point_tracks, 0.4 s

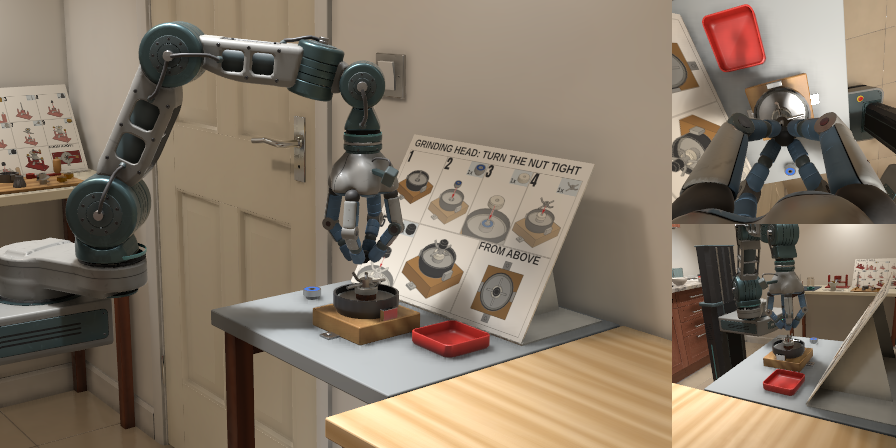R 43 42 1584, 1 97 22, -93 -8 37, 20, tips 0 -19 157, 20 0 157, 0 20 158, -19 0 157. Base. Camera 523, 0 -97 -22
0: (361.9, 174.8, 1.557)
1: (373.9, 250.9, 1.577)
2: (350.3, 248.7, 1.591)
3: (0.000, -0.019, 0.157)
4: (0.020, 0.000, 0.157)
5: (0.000, 0.020, 0.158)
6: (-0.019, 0.000, 0.157)
base: (0.000, 0.000, 0.000)

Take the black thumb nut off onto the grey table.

0: (329.4, 175.1, 1.579)
1: (335.6, 250.4, 1.598)
2: (323.5, 247.9, 1.613)
3: (0.000, -0.006, 0.151)
4: (-0.001, 0.000, 0.146)
5: (0.000, -0.004, 0.145)
6: (0.002, 0.000, 0.145)
